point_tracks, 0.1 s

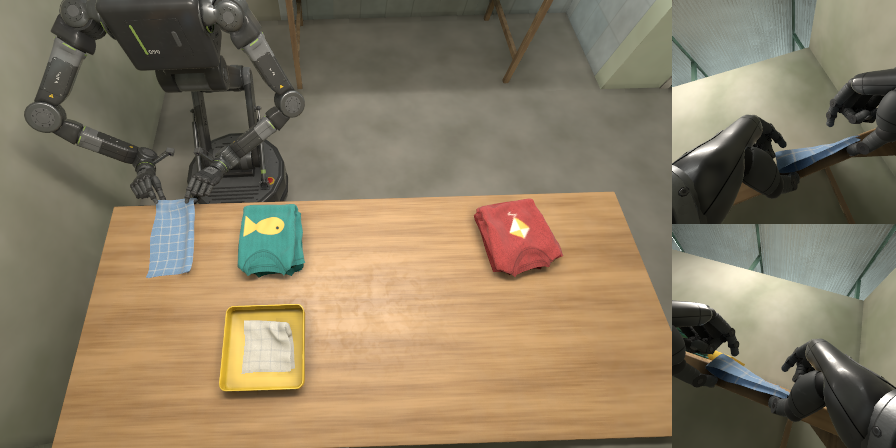R -593 -77 1212, 48 88 -4, 1 -5 -100, 27, tips 15 18 124, 15 76 125, 6 44 74, -10 40 66, -21 39 59. L -489 -79 1217, -40 92 -5, -1 5 100, 27, tips 15 -18 124, 16 -76 125, 6 -44 73, -10 -40 65, -21 -39 59. Base. Camera 1074, -1 -42 -91
0: (142.0, 169.0, 1.216)
1: (161.7, 200.9, 1.235)
2: (155.0, 199.4, 1.188)
3: (0.015, 0.018, 0.124)
4: (0.015, 0.076, 0.125)
5: (0.006, 0.044, 0.074)
6: (-0.010, 0.040, 0.066)
7: (-0.021, 0.039, 0.059)
10: (205.0, 167.3, 1.223)
11: (192.8, 200.4, 1.241)
12: (187.4, 198.8, 1.194)
13: (0.015, -0.018, 0.124)
14: (0.016, -0.076, 0.125)
15: (0.006, -0.044, 0.073)
16: (-0.010, -0.040, 0.065)
17: (-0.021, -0.039, 0.059)
base: (0.000, 0.000, 0.000)

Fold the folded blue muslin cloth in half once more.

0: (141.1, 168.2, 1.211)
1: (160.2, 200.1, 1.224)
2: (154.9, 198.9, 1.188)
3: (0.015, 0.024, 0.124)
4: (0.015, 0.071, 0.125)
5: (0.006, 0.044, 0.073)
6: (-0.010, 0.040, 0.065)
7: (-0.021, 0.039, 0.058)
10: (204.3, 166.3, 1.218)
11: (191.9, 199.5, 1.234)
12: (186.8, 198.0, 1.190)
13: (0.015, -0.020, 0.125)
14: (0.015, -0.074, 0.125)
16: (-0.010, -0.040, 0.066)
